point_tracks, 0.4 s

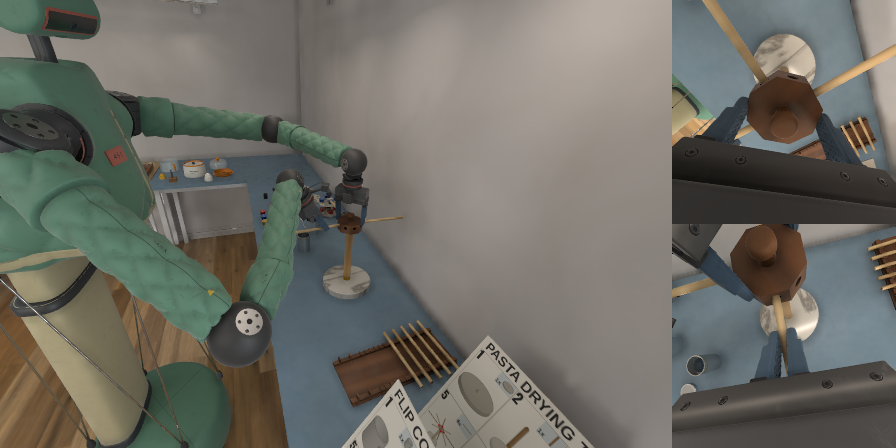R -39 8 1054, 50 66 56, 34 45 -83, 9. L 52 -19 1077, -3 88 48, 91 22 -35, 83. Base. Camera 789, 3 -88 -48
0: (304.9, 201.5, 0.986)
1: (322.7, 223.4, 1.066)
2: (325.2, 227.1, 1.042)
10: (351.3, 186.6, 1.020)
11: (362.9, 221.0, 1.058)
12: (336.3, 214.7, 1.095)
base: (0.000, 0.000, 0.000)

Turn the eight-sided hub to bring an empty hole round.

0: (305.8, 201.2, 0.986)
1: (323.2, 222.0, 1.071)
2: (326.9, 227.6, 1.036)
10: (351.2, 187.7, 1.021)
11: (361.4, 221.7, 1.062)
12: (337.4, 216.0, 1.095)
